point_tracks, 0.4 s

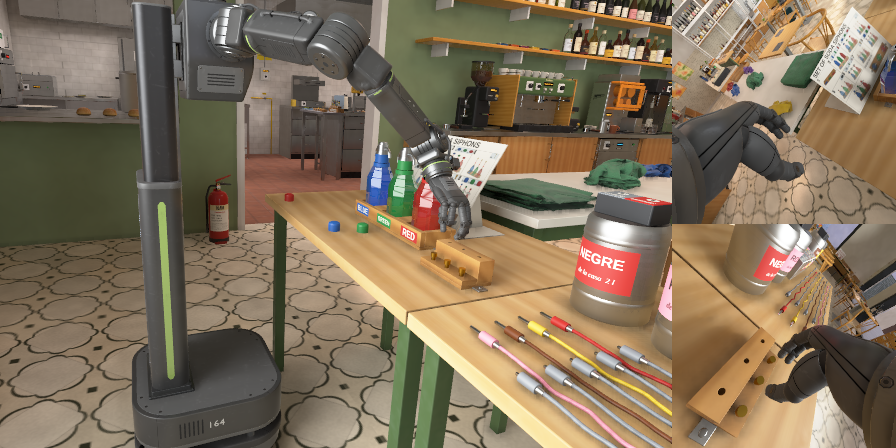R 251 15 969, -5 96 28, 44 28 -86, 39, tips 12 13 105, 20 65 105, 5 66 105, -8 34 56, -18 33 50. L -2 -571 1682, -5 96 27, -100 -6 3, 44, tips 13 -11 104, 20 -68 106, 6 -67 105, -9 -34 56, -18 -33 50. Base. Camera 1123, 5 -96 -28
0: (457.7, 175.1, 0.935)
1: (441.9, 225.9, 0.994)
2: (459.9, 233.8, 0.944)
3: (0.012, 0.013, 0.105)
4: (0.020, 0.065, 0.105)
5: (0.005, 0.066, 0.105)
6: (-0.008, 0.034, 0.056)
7: (-0.018, 0.033, 0.050)
10: (336.0, 37.1, 1.649)
11: (325.9, 70.9, 1.683)
12: (342.9, 71.7, 1.681)
13: (0.013, -0.011, 0.104)
14: (0.020, -0.068, 0.106)
15: (0.006, -0.067, 0.105)
16: (-0.009, -0.034, 0.056)
17: (-0.018, -0.033, 0.050)
base: (0.000, 0.000, 0.000)

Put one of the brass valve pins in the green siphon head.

0: (456.9, 185.1, 0.936)
1: (441.5, 235.2, 0.996)
2: (458.7, 243.7, 0.944)
5: (0.005, 0.065, 0.105)
10: (336.0, 37.1, 1.649)
11: (325.9, 70.9, 1.683)
12: (343.0, 71.8, 1.681)
13: (0.013, -0.010, 0.104)
15: (0.005, -0.068, 0.105)
16: (-0.009, -0.034, 0.055)
17: (-0.018, -0.033, 0.049)
